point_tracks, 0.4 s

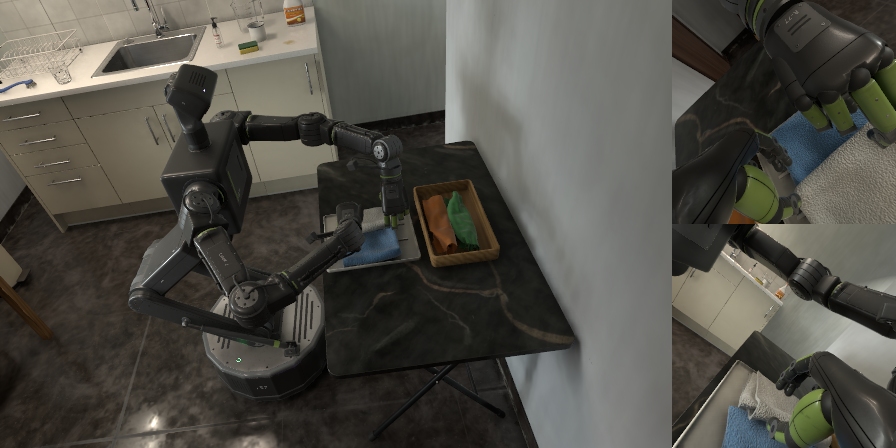R 34 4 1408, 13 35 93, -10 -93 36, 34, tips 15 22 124, 24 72 125, 7 71 125, -10 41 66, -21 39 59. L 160 -20 1409, 13 48 87, -9 -87 49, 34, tips 15 -22 125, 23 -71 126, 6 -72 125, -10 -41 65, -22 -39 60. Base. Camera 1029, -15 -73 -66
0: (341.7, 209.2, 1.296)
1: (347.2, 232.7, 1.398)
2: (345.3, 215.9, 1.418)
3: (0.015, 0.022, 0.124)
4: (0.024, 0.072, 0.125)
5: (0.007, 0.071, 0.125)
6: (-0.010, 0.041, 0.066)
7: (-0.021, 0.039, 0.059)
10: (387.4, 195.1, 1.305)
11: (387.3, 208.7, 1.422)
12: (389.9, 224.3, 1.395)
13: (0.015, -0.022, 0.125)
14: (0.023, -0.071, 0.126)
15: (0.006, -0.072, 0.125)
16: (-0.010, -0.041, 0.065)
17: (-0.022, -0.039, 0.060)
base: (0.000, 0.000, 0.000)

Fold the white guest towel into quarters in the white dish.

0: (339.1, 190.2, 1.283)
1: (345.2, 221.7, 1.369)
2: (343.8, 206.3, 1.398)
3: (0.015, 0.023, 0.124)
4: (0.023, 0.072, 0.125)
5: (0.006, 0.072, 0.125)
10: (385.8, 179.1, 1.290)
11: (386.5, 199.3, 1.402)
12: (389.1, 213.6, 1.369)
14: (0.024, -0.071, 0.126)
16: (-0.010, -0.040, 0.066)
17: (-0.021, -0.039, 0.060)
